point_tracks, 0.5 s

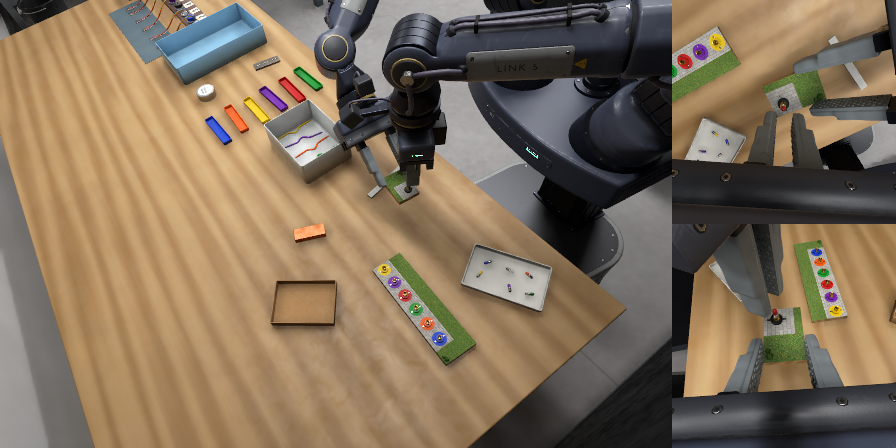R 99 -87 741, 45 89 10, -88 46 -15, 39. L 123 -82 692, 13 53 83, 0 -84 54, 14. Camera 691, -13 -54 -83
0: (361.1, 110.0, 0.730)
1: (406.2, 165.6, 0.746)
2: (377.2, 180.6, 0.737)
10: (412.4, 117.4, 0.591)
11: (410.2, 164.2, 0.701)
12: (412.1, 180.5, 0.682)

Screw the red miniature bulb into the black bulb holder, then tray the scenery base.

0: (329.3, 145.5, 0.711)
1: (366.1, 208.6, 0.724)
2: (338.7, 218.2, 0.721)
10: (483.0, 79.6, 0.505)
11: (438.4, 126.5, 0.626)
12: (472.2, 164.9, 0.593)
